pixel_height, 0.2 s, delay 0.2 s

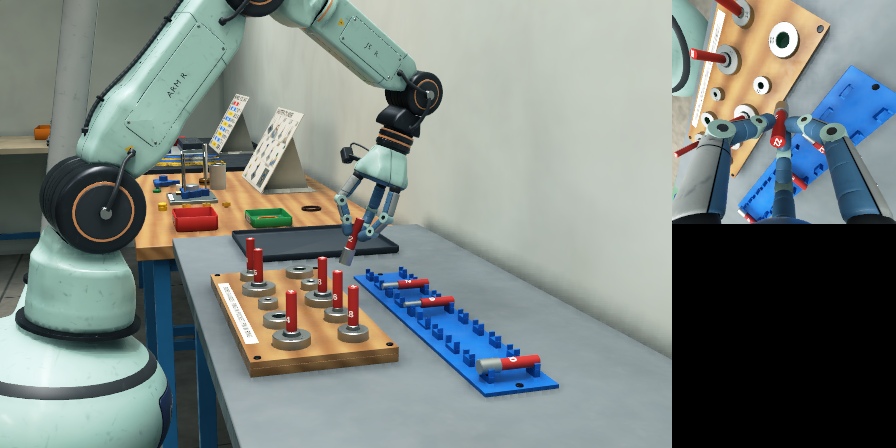R 40 280 1272, -36 93 -12, 89 38 26, 10, tips 0 -19 145, 9 5 145, -8 4 145. Base. Camera 380, 0 20 98, 100 0 0

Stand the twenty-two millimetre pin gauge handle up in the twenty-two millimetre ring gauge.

R312227098509500472490t500504498i494497497m506497496 B500500500
